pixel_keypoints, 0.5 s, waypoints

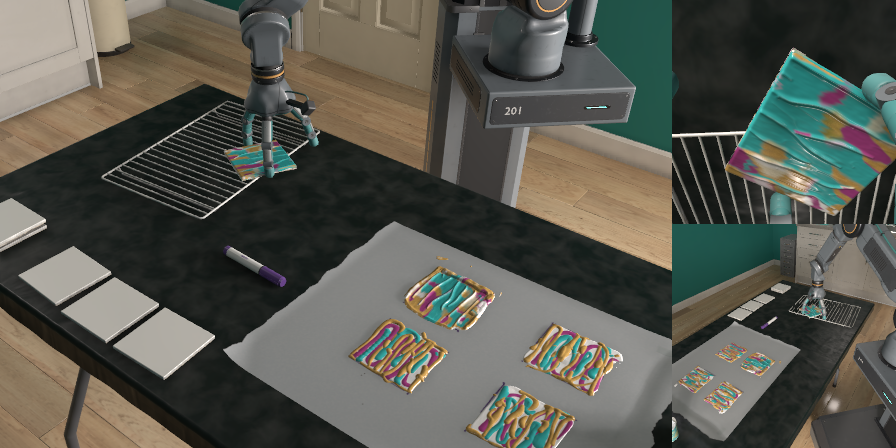R -119 -143 1493, 2 81 59, -91 26 -32, 128, tips 0 -82 147, 60 31 151, -59 31 151. Camera 839, 2 -81 -58

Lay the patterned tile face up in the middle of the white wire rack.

R392280559429351554366372559t500500500i485497502m515498502
